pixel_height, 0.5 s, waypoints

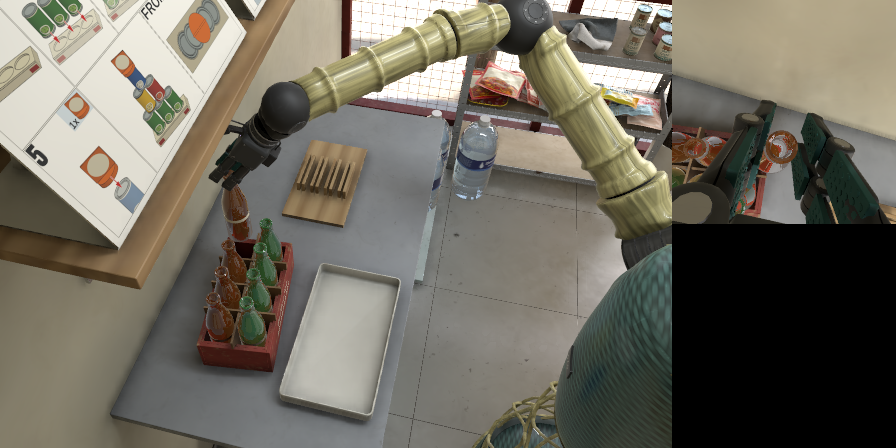R -215 860 837, -57 81 13, 23 0 97, 27. Camera 1167, 0 77 63, 100 0 0

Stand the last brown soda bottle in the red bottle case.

R225180322500497501473
